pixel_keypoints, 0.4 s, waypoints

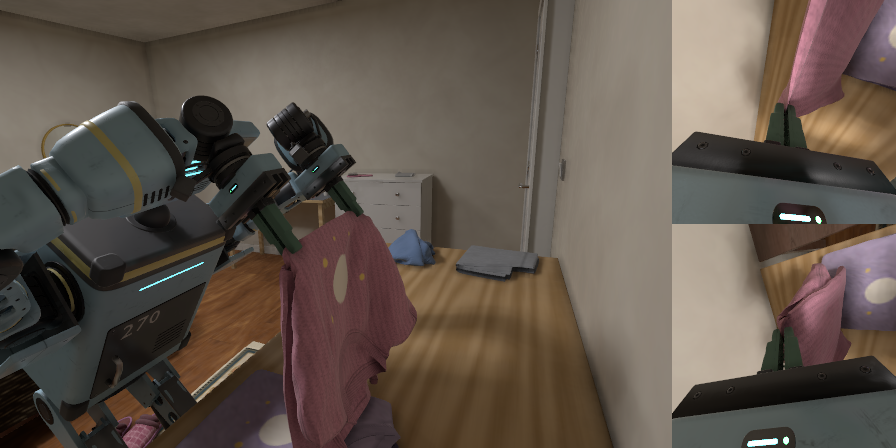R -65 32 515, 59 80 -7, -68 55 48, 4. L 35 -23 711, 60 80 -7, -69 55 47, 3. Base. Camera 1333, -4 -97 -24

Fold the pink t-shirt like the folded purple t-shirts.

R403431501457527503448537499 L480407501514484499521476503 B466556500
